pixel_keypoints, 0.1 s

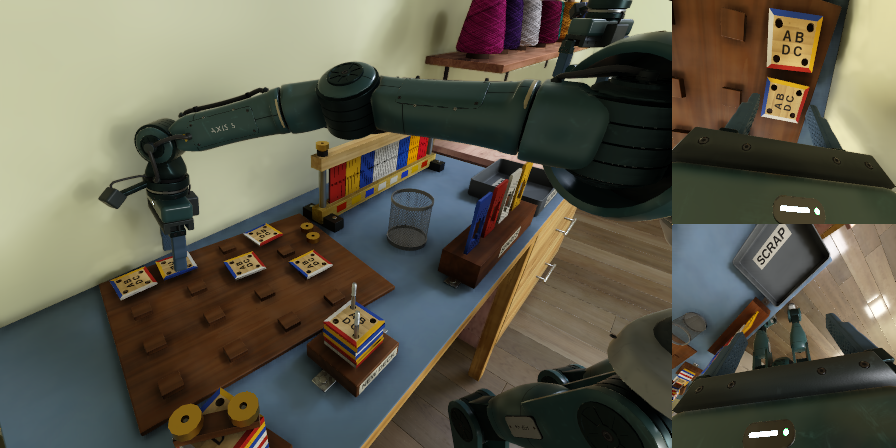R 515 -295 738, -2 84 53, 96 -14 25, 110. L -297 54 640, -13 88 46, -60 -44 67, 65. Base. Camera 439, 2 -84 -53

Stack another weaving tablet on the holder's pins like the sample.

R764194500 L333463511333534510346569511 B500500500
